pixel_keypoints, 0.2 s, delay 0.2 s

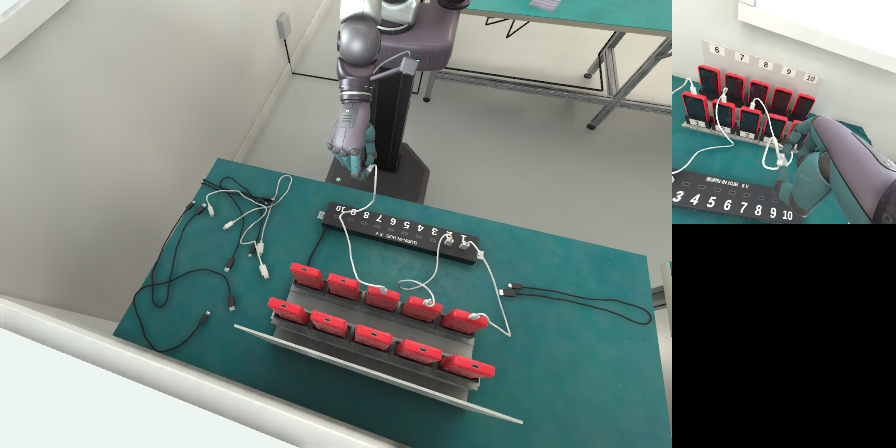R 64 -105 632, 32 65 69, -48 74 -47, 4, tips 16 33 107, 20 59 109, 7 45 62, -10 43 55, -22 42 50. Base. Camera 754, -6 -45 -89

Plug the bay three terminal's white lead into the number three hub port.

R536368491556441476551448482t501507496i501489494m500500500r500500500l500500500 B500500500
